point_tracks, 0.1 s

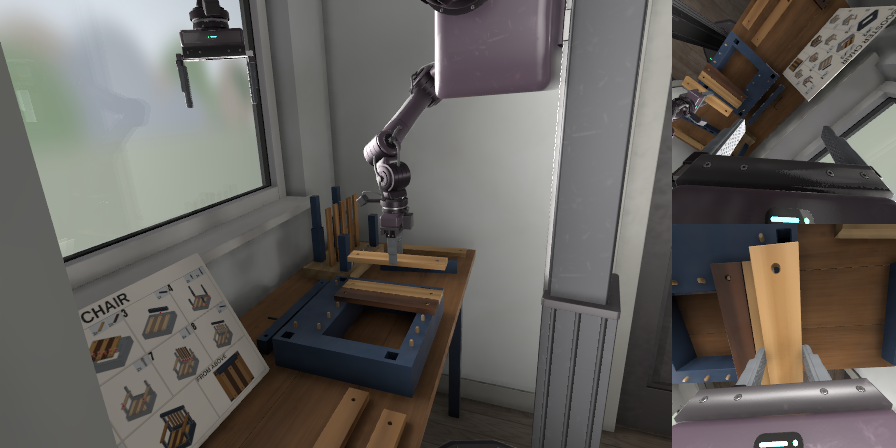R 156 82 1030, 7 96 28, 38 -29 88, 50. L -220 -241 763, 8 96 29, -97 14 -20, 110. Base. Camera 546, -7 -96 -29
0: (393.5, 209.9, 0.996)
1: (391.5, 259.3, 0.999)
2: (398.2, 249.6, 1.061)
10: (210.9, 30.4, 0.729)
11: (186.0, 100.9, 0.750)
12: (255.2, 95.9, 0.776)
base: (0.000, 0.000, 0.000)

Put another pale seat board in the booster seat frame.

0: (387.0, 218.0, 0.954)
1: (385.3, 268.8, 0.962)
2: (391.9, 259.6, 1.015)
10: (210.7, 30.4, 0.728)
11: (185.8, 100.9, 0.749)
12: (255.0, 95.9, 0.776)
